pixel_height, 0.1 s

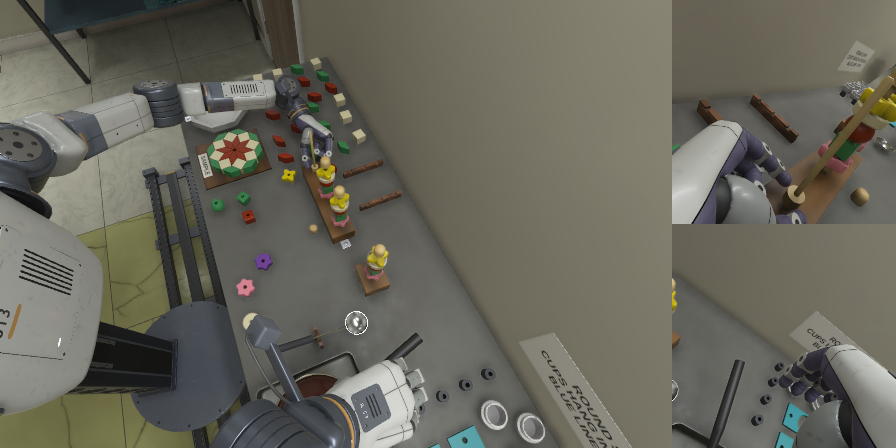R 39 495 2, 0 100 0, 93 0 37, 70, tips 15 5 124, 21 89 126, 4 90 126, -12 90 121, -28 92 108. L -62 718 540, -11 44 -89, -99 2 13, 14, tips 14 -27 124, 15 -66 126, 7 -45 64, -10 -42 57, -22 -42 52. Camera 773, -1 89 45, 100 1 0

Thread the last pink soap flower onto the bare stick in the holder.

R367387278500500500501t500500501i500500500m500500500r500500500l500500500 L312153070501502499525t501517500i500481499m500503505r500503504l500501503
